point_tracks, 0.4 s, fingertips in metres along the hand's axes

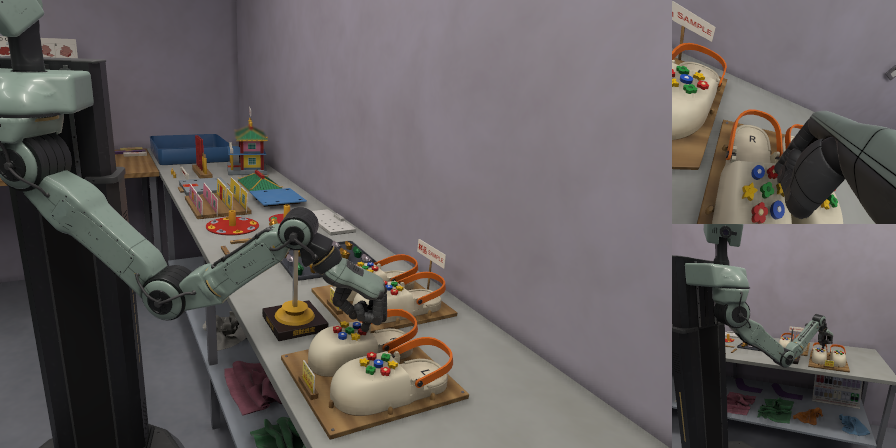R 61 218 1105, 5 95 32, 99 -2 -11, 0, tips 27 53 96, 23 57 149, 8 52 90, -14 49 80. Base. Camera 667, 4 -94 -33
0: (361.7, 273.4, 1.066)
1: (358.9, 324.7, 1.106)
2: (368.2, 324.8, 1.104)
3 thumb: (0.027, 0.053, 0.096)
4 index: (0.023, 0.057, 0.149)
5 middle: (0.008, 0.052, 0.090)
6 ring: (-0.014, 0.049, 0.080)
base: (0.000, 0.000, 0.000)

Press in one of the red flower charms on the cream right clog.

0: (361.2, 274.3, 1.066)
1: (358.4, 325.5, 1.105)
2: (367.8, 325.6, 1.103)
4 index: (0.023, 0.058, 0.149)
